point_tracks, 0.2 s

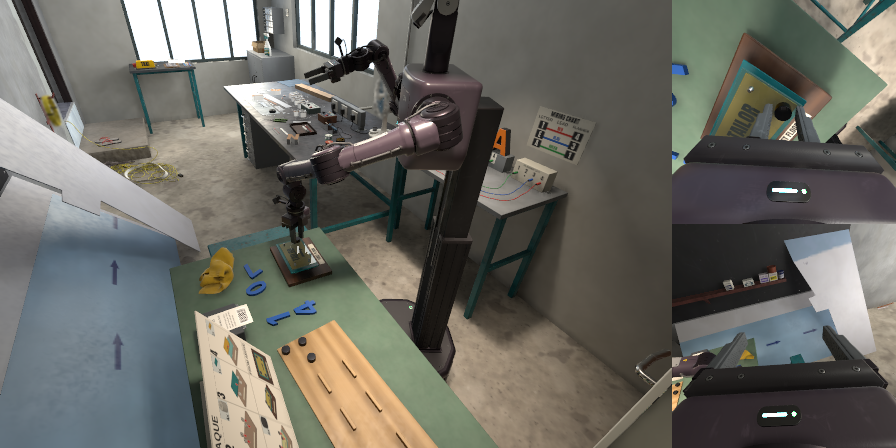R -101 -561 1320, -94 35 -2, -22 -54 81, 110. L -151 54 1339, -1 83 56, 58 -45 68, 33. Base. Camera 878, 2 -82 -57
0: (338.0, 66.5, 1.322)
1: (311.5, 80.6, 1.267)
2: (306.2, 74.0, 1.373)
10: (294.7, 210.7, 1.271)
11: (300.7, 233.5, 1.357)
12: (291.8, 240.1, 1.321)
base: (0.000, 0.000, 0.000)

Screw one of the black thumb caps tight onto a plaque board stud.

0: (338.0, 66.5, 1.322)
1: (311.5, 80.6, 1.267)
2: (306.3, 74.0, 1.373)
10: (294.9, 211.1, 1.270)
11: (298.0, 233.0, 1.360)
12: (294.8, 241.1, 1.317)
